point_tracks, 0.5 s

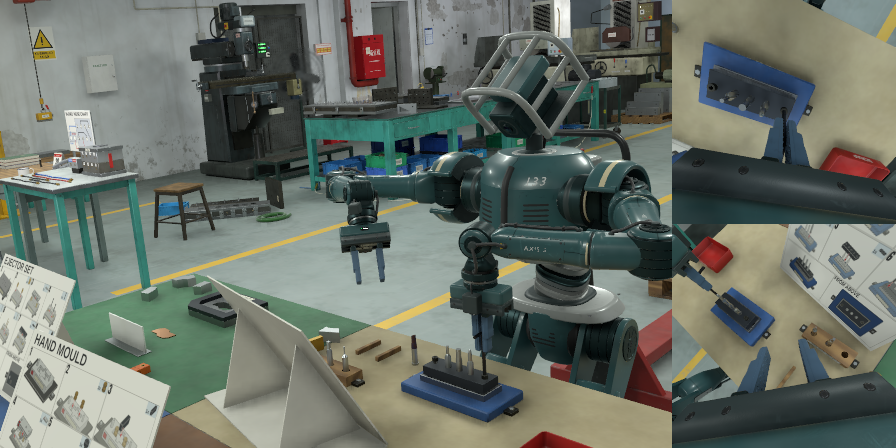R 76 117 1634, 11 90 -42, -99 10 -3, 40. L 285 232 1429, 9 97 23, 77 8 -63, 5. Base. Camera 703, -9 -97 -23
0: (362.6, 226.9, 1.685)
1: (382.8, 274.6, 1.635)
2: (355.7, 277.5, 1.633)
10: (479.5, 284.1, 1.401)
11: (488.4, 344.4, 1.421)
12: (476.6, 342.0, 1.437)
base: (0.000, 0.000, 0.000)

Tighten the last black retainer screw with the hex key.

0: (362.7, 226.9, 1.685)
1: (382.8, 274.5, 1.635)
2: (355.7, 277.4, 1.633)
10: (478.0, 271.6, 1.397)
11: (486.2, 330.9, 1.422)
12: (475.5, 331.1, 1.426)
